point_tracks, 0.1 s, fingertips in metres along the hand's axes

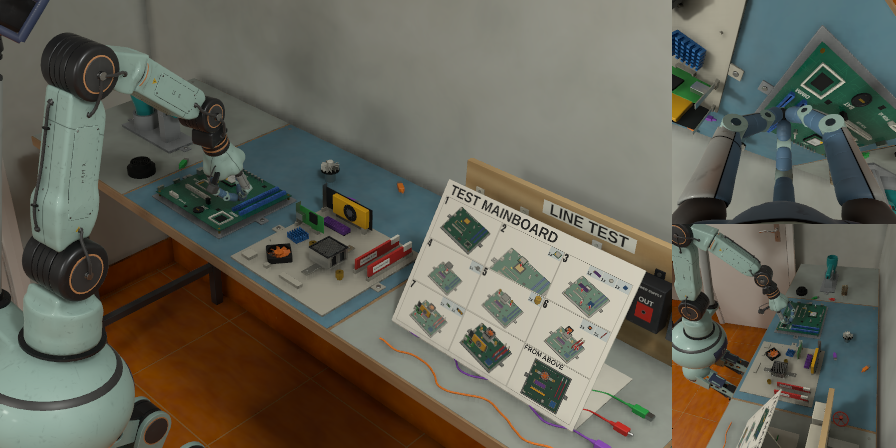R -220 -68 2095, 23 64 73, -75 -36 55, 5, tips 0 -11 146, 9 5 146, -10 5 147. Base. Camera 1148, 0 -84 -54
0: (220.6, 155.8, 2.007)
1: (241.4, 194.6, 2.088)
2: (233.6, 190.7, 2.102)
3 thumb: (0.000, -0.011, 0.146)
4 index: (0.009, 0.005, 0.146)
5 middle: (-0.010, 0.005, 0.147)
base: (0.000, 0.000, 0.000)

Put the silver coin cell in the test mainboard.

0: (210.2, 150.3, 2.032)
1: (223.7, 193.9, 2.106)
2: (217.0, 191.3, 2.115)
3 thumb: (0.000, -0.007, 0.145)
4 index: (0.006, 0.003, 0.144)
5 middle: (-0.006, 0.003, 0.144)
